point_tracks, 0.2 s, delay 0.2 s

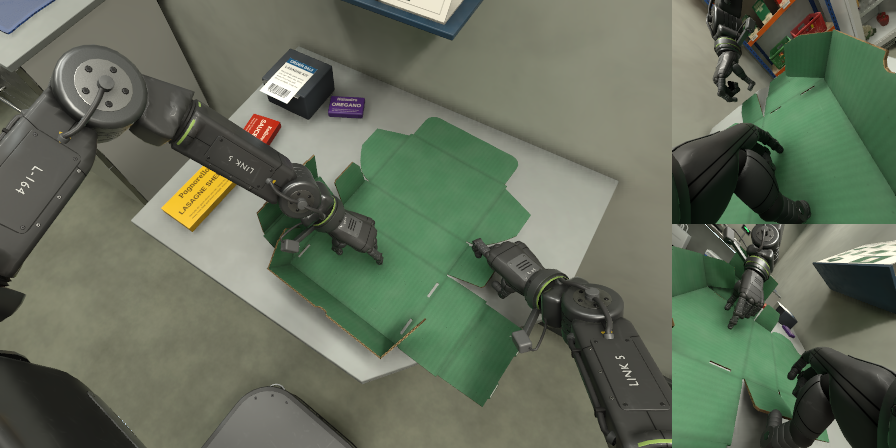R 255 79 722, -6 21 98, -48 -86 15, 27, tips 15 13 90, 13 69 91, 5 36 62, -8 34 56, -18 33 50. L 42 60 798, 9 45 89, -95 -22 21, 43, tips 13 -3 103, 13 -80 105, 5 -37 63, -8 -34 55, -18 -33 50. Base. Camera 751, -8 -46 -89
0: (519.0, 260.9, 0.605)
1: (492.3, 281.6, 0.719)
2: (477.5, 257.3, 0.726)
3: (0.015, 0.013, 0.090)
4: (0.013, 0.069, 0.091)
5: (0.005, 0.036, 0.062)
6: (-0.008, 0.034, 0.056)
7: (-0.018, 0.033, 0.050)
10: (354.2, 226.2, 0.692)
11: (341.1, 250.7, 0.805)
12: (373.5, 258.8, 0.791)
13: (0.013, -0.003, 0.103)
14: (0.013, -0.080, 0.105)
15: (0.005, -0.037, 0.063)
16: (-0.008, -0.034, 0.055)
17: (-0.018, -0.033, 0.050)
base: (0.000, 0.000, 0.000)

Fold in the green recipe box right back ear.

0: (494.3, 253.0, 0.649)
1: (476.3, 278.9, 0.759)
2: (460.9, 255.0, 0.770)
3: (0.013, 0.010, 0.090)
6: (-0.009, 0.034, 0.056)
7: (-0.017, 0.033, 0.050)
10: (354.2, 229.6, 0.704)
11: (344.8, 254.4, 0.816)
12: (369.3, 260.6, 0.806)
13: (0.012, -0.008, 0.104)
14: (0.014, -0.078, 0.105)
16: (-0.009, -0.034, 0.055)
17: (-0.018, -0.033, 0.051)
base: (0.000, 0.000, -0.001)
